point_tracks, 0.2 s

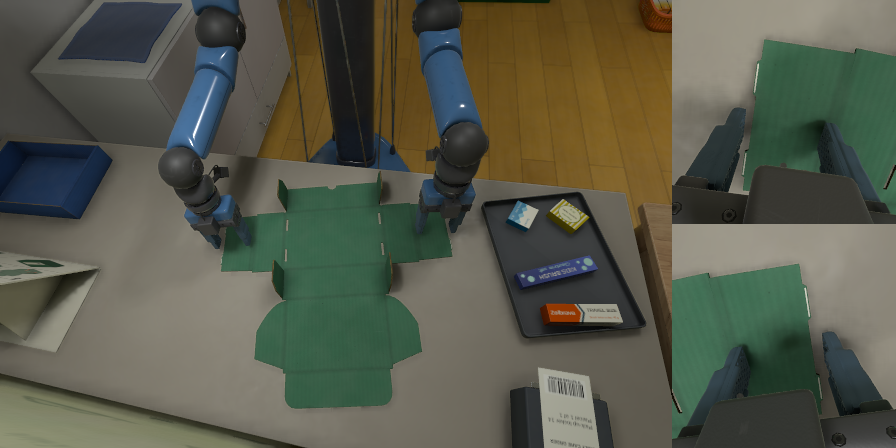R -241 36 811, 19 62 76, -98 11 15, 64. L 222 4 780, 1 63 78, -100 3 -1, 64. Base. Camera 719, -9 -48 -87
0: (206.6, 204.5, 0.720)
1: (248.0, 236.8, 0.805)
2: (213.8, 240.8, 0.818)
10: (448.3, 186.2, 0.687)
11: (416.3, 225.2, 0.779)
12: (454.1, 224.1, 0.780)
base: (0.000, 0.000, 0.000)

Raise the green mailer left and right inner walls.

0: (209.9, 204.9, 0.721)
1: (251.0, 237.0, 0.807)
2: (216.9, 241.0, 0.819)
10: (445.0, 187.1, 0.689)
11: (413.4, 225.8, 0.782)
12: (451.0, 224.8, 0.783)
